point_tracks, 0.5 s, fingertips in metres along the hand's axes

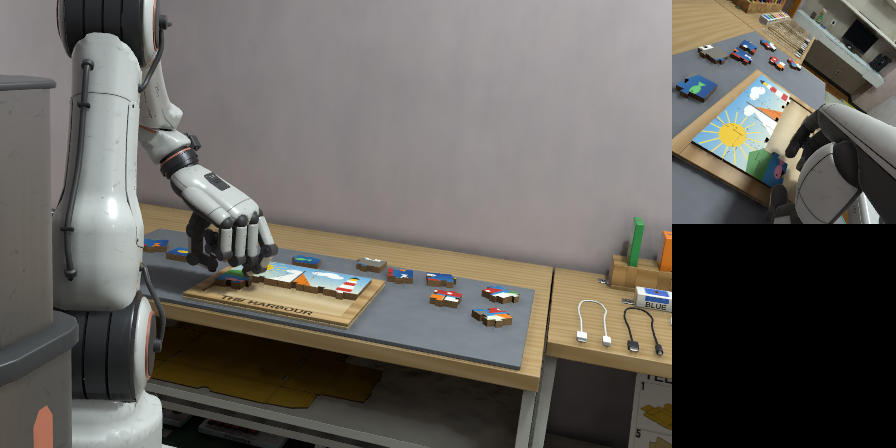R -182 87 1272, -5 96 27, 95 13 -29, 27, tips 23 33 155, 24 101 157, 9 61 105, -14 57 94, -30 55 84. Base. Camera 434, 8 -97 -24
0: (228.8, 205.8, 1.240)
1: (215.8, 272.0, 1.279)
2: (240.8, 276.1, 1.265)
3 thumb: (0.023, 0.033, 0.155)
4 index: (0.024, 0.101, 0.157)
5 middle: (0.009, 0.061, 0.105)
6 ring: (-0.014, 0.057, 0.094)
7 little: (-0.030, 0.055, 0.084)
base: (0.000, 0.000, 0.000)

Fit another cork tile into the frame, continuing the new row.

0: (279.2, 201.5, 1.249)
1: (263.3, 267.8, 1.285)
2: (290.2, 270.6, 1.279)
4 index: (0.024, 0.100, 0.157)
6 ring: (-0.014, 0.057, 0.093)
7 little: (-0.030, 0.056, 0.084)
